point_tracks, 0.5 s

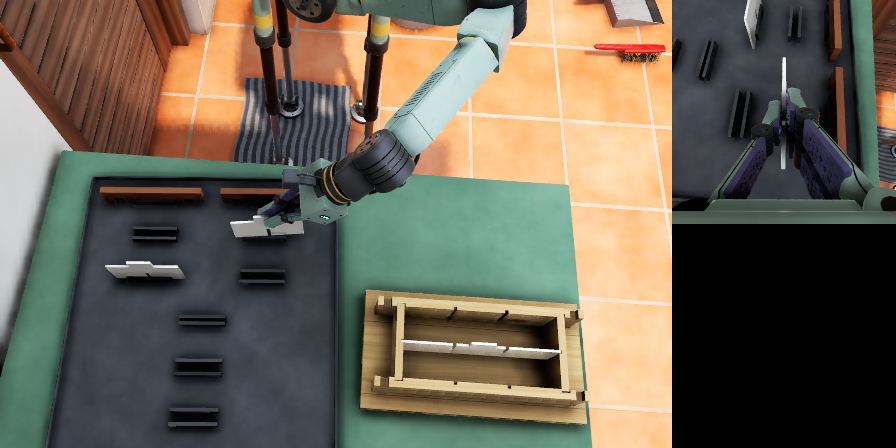R -105 -12 1010, -70 32 64, -7 -92 38, 3. Base. Camera 1048, 2 -38 -93
0: (321.8, 191.1, 0.934)
1: (273.1, 222.5, 1.006)
2: (272.6, 209.8, 1.015)
base: (0.000, 0.000, 0.000)

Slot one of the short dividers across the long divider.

0: (382.6, 193.3, 0.882)
1: (334.6, 242.2, 0.946)
2: (329.0, 231.6, 0.952)
